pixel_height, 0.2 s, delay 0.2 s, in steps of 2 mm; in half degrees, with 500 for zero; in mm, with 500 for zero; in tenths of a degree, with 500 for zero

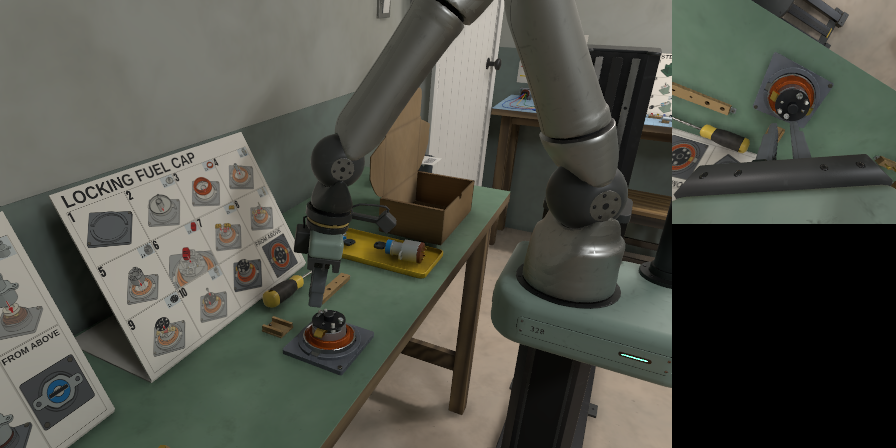R -29 443 722, -15 99 -1, 3 0 -100, 17. Base. Camera 1327, 0 40 91, 100 -1 0

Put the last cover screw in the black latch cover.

R317295442500506501500 B500500500
